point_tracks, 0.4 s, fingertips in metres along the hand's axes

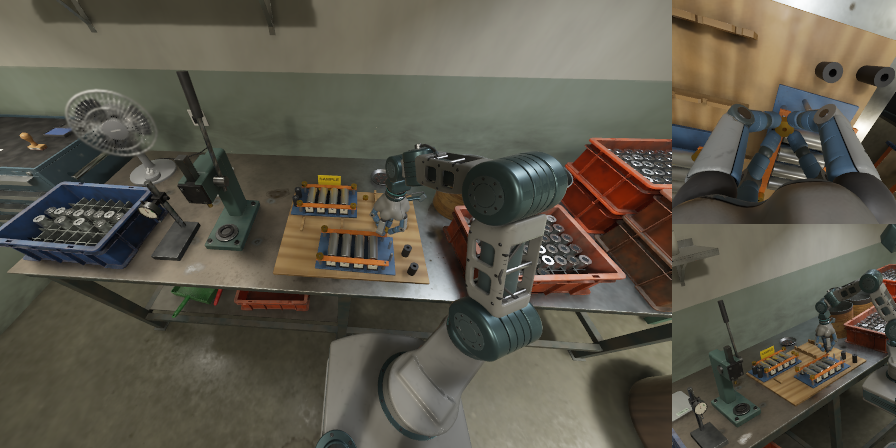R 177 14 797, 0 63 78, -57 64 -52, 20, tips 0 -18 156, 19 0 157, 0 21 157, -20 0 157. Base. Head 4 50. Camera 1543, 0 -64 -77
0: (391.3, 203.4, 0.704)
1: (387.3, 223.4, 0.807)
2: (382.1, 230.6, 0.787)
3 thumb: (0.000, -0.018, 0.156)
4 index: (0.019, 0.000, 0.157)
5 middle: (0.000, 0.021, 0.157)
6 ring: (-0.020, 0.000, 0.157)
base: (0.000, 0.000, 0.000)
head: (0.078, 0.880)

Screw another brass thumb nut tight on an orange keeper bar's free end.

0: (391.2, 203.4, 0.706)
1: (386.3, 224.9, 0.805)
2: (383.0, 229.4, 0.792)
3 thumb: (0.000, -0.006, 0.150)
4 index: (-0.002, 0.000, 0.145)
5 middle: (0.000, 0.000, 0.145)
6 ring: (0.001, 0.000, 0.145)
